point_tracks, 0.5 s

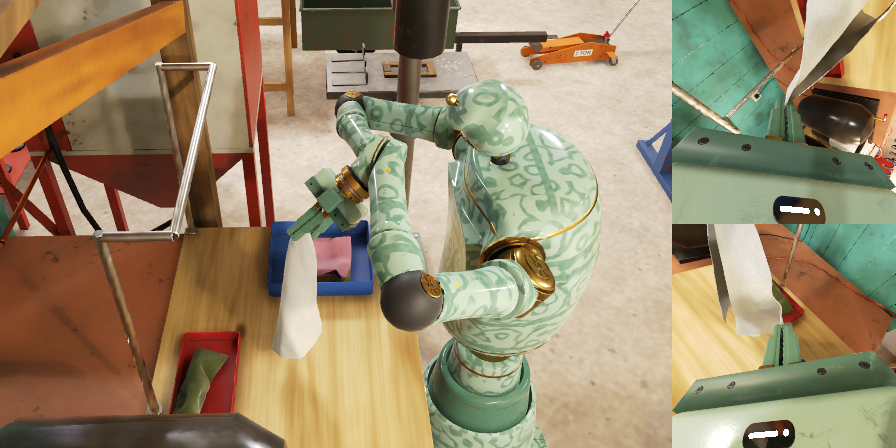R -52 22 1428, -69 73 -5, -73 -68 10, 2. L -73 15 1212, -75 62 22, 61 79 -12, 2. Base. Camera 1235, 0 -75 -66
0: (349.0, 192.8, 1.434)
1: (314.3, 236.7, 1.427)
2: (306.9, 229.7, 1.429)
10: (345.0, 189.9, 1.185)
11: (298.7, 236.0, 1.211)
12: (291.5, 226.6, 1.213)
base: (0.000, 0.000, 0.000)

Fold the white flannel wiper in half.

0: (356.2, 181.0, 1.407)
1: (322.4, 226.2, 1.422)
2: (315.3, 220.0, 1.420)
10: (349.1, 196.8, 1.169)
11: (312.0, 248.2, 1.210)
12: (303.8, 241.0, 1.210)
